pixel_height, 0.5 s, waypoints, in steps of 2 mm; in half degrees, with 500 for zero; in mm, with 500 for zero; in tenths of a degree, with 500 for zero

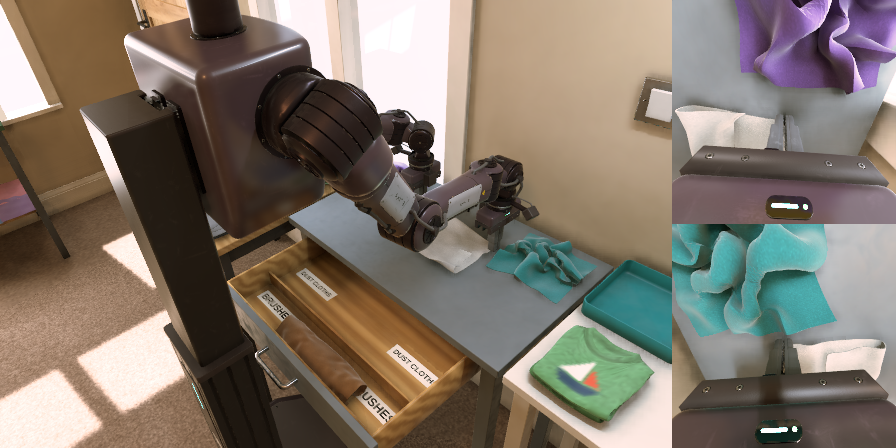R 316 799 944, -1 100 -1, -79 -1 -61, 2. L 163 800 1154, -1 100 -2, 79 2 61, 2. Base. Camera 1613, -6 59 80, 100 10 0

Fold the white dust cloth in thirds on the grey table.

R492237421502500497501 L417196419503499497501 B500500500
